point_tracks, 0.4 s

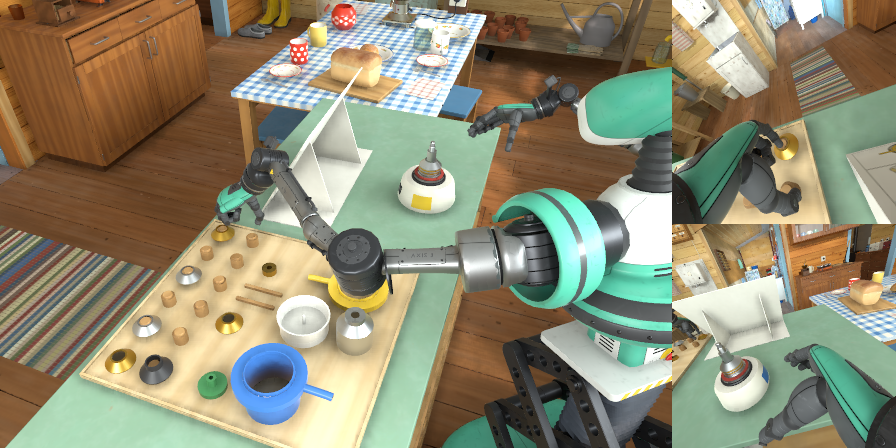R 415 -230 1426, -57 82 2, -68 -48 55, 96, tips 15 -12 123, 21 106 124, 4 106 125, -13 107 122, -28 104 102. L -229 -8 1279, 7 71 70, 99 1 -11, 43, tips 14 -6 121, 15 -86 121, 6 -43 74, -10 -40 66, -21 -39 59. Base. Camera 858, 0 -78 -63
0: (514.5, 100.9, 1.424)
1: (507.4, 146.5, 1.395)
2: (471.1, 129.4, 1.458)
3: (0.015, -0.012, 0.123)
4: (0.021, 0.106, 0.124)
5: (0.004, 0.106, 0.125)
6: (-0.013, 0.107, 0.122)
7: (-0.028, 0.104, 0.102)
10: (230.0, 181.8, 1.195)
11: (253.1, 220.0, 1.276)
12: (227.5, 219.7, 1.282)
13: (0.014, -0.006, 0.121)
14: (0.015, -0.086, 0.121)
15: (0.006, -0.043, 0.074)
16: (-0.010, -0.040, 0.066)
17: (-0.021, -0.039, 0.059)
base: (0.000, 0.000, 0.000)

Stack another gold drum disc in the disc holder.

0: (514.3, 101.0, 1.424)
1: (507.3, 146.5, 1.395)
2: (471.0, 129.5, 1.458)
10: (211.4, 186.1, 1.193)
11: (233.0, 223.9, 1.274)
12: (213.0, 223.7, 1.280)
13: (0.016, -0.015, 0.108)
14: (0.016, -0.077, 0.107)
15: (0.006, -0.043, 0.075)
16: (-0.011, -0.040, 0.066)
17: (-0.021, -0.039, 0.060)
